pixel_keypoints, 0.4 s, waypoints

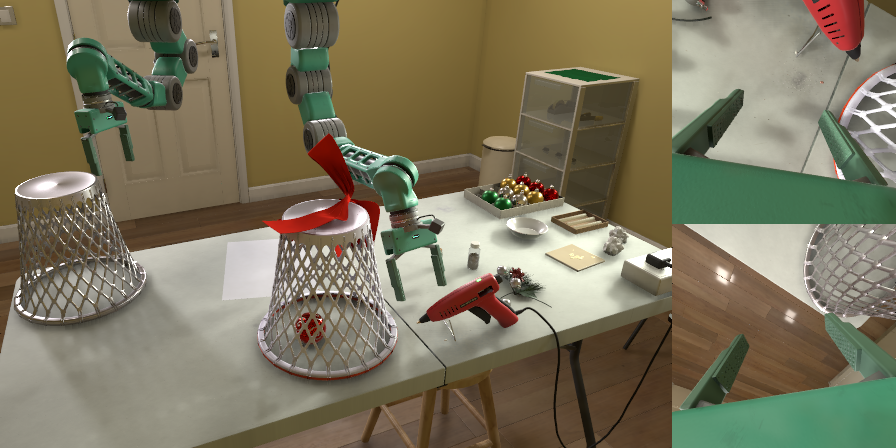R -545 -149 1313, 7 91 40, -36 40 -84, 104. L 184 138 1160, 24 97 5, -86 23 -46, 103. Base. Camera 665, -1 -90 -43

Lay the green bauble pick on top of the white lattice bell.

L625471509634564505654530532 B500500500
